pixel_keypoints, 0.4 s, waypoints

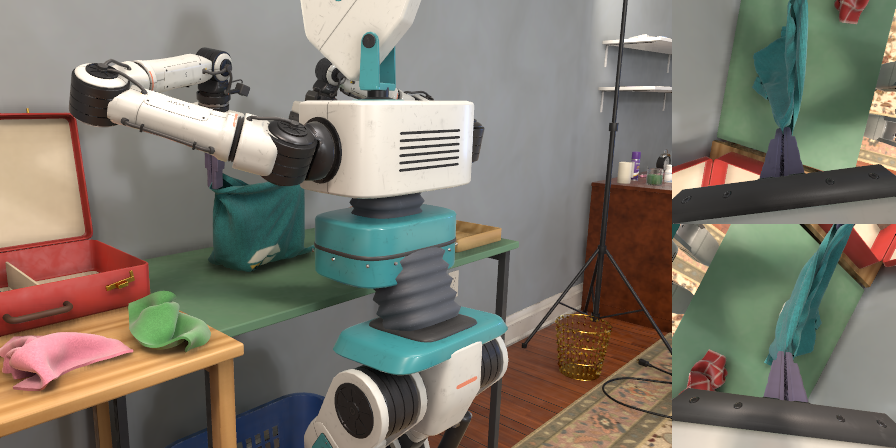R -90 -132 1495, -30 91 28, -85 -39 36, 2. L -269 -94 1310, -8 89 46, 88 28 -39, 2. Base. Camera 421, 0 -98 -20

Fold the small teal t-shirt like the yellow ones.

R471337500457404503452401500 L376338487379417491373414488 B500500500
